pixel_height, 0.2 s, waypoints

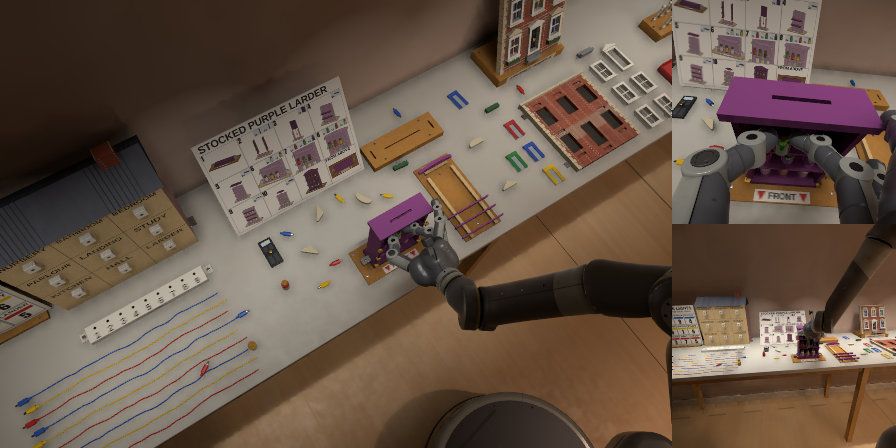R 162 1111 437, -45 47 76, 85 -5 53, 12, tips 0 -19 176, 30 106 170, 0 16 178, -30 106 171. Base. Camera 1300, 0 92 39, 100 0 0

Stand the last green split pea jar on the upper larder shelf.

R401234188500500500506t500496500i500500501m500503500 B500500500
